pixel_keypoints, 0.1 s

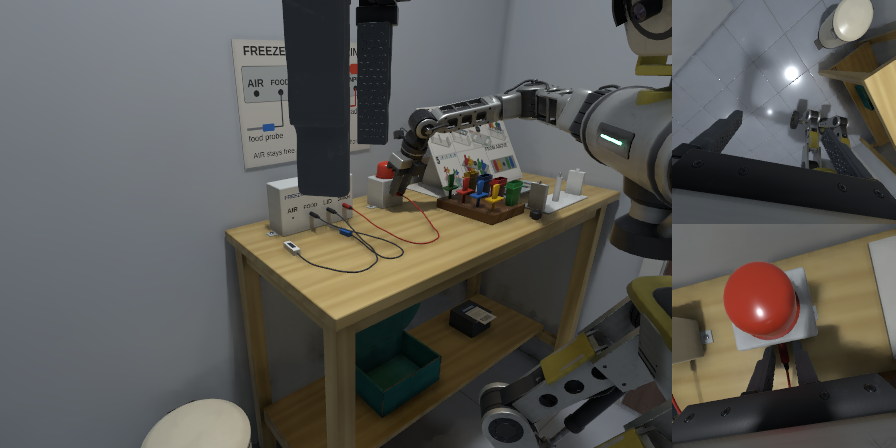R 178 -98 1127, -21 76 62, 81 -23 55, 26. L 10 -45 214, 2 93 37, 25 -36 90, 110. Base. Camera 382, -2 -93 -37

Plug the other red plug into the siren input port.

R575392497 B500500500
